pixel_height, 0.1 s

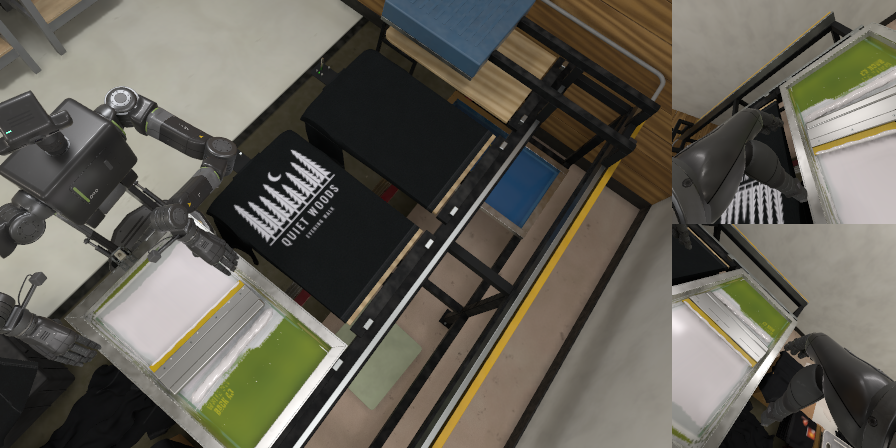R -555 1218 93, 0 100 1, 86 1 -50, 96, tips 15 -12 123, 21 106 124, 4 106 125, -13 107 122, -28 104 102. L -247 1300 320, 0 100 1, -87 -1 50, 96, tips 15 12 123, 21 -106 124, 4 -106 125, -13 -107 122, -28 -104 102. Base. Camera 1568, 9 94 33, 100 -9 0

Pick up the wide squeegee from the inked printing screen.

R075336351500500500500 L211260269500500500500 B520464448
